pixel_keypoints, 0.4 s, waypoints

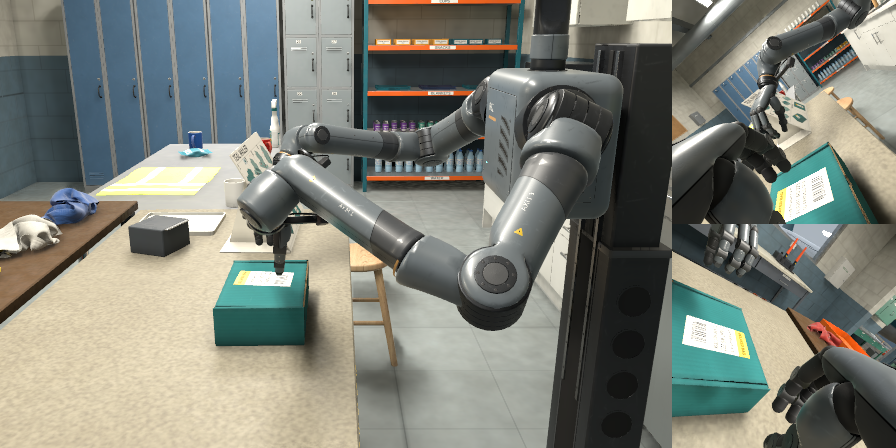R -163 -5 1423, -13 98 13, -62 2 -78, 20, tips 17 28 124, 25 65 125, 6 65 124, -14 66 121. L -107 52 1132, -2 78 63, 14 62 -77, 63, tips 17 -7 124, 27 -86 125, 6 -86 125, -16 -86 121. Base. Camera 1325, 0 -96 -29

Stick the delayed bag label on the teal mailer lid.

R435419500436495502422496498t500499500i500500500m500500500r500500500 L435460438439567440436521444t500499500i500500500m500500500r500500500
